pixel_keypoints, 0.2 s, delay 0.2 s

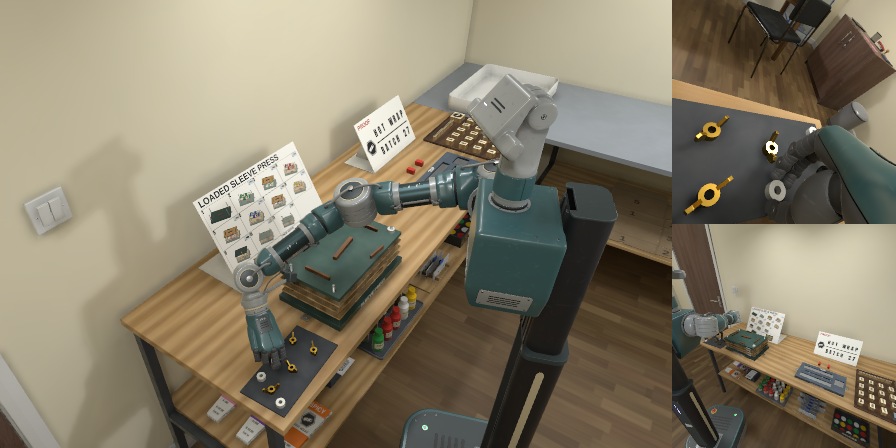R -152 334 1268, 0 79 62, 43 56 -71, 17, tips 15 28 126, 24 60 125, 7 59 126, -9 40 66, -21 39 60. Base. Camera 1062, 0 -79 -61

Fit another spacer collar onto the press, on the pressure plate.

R434641486436685482440694492t501513497i499496499m499493497r499500498l500500498 B500500500
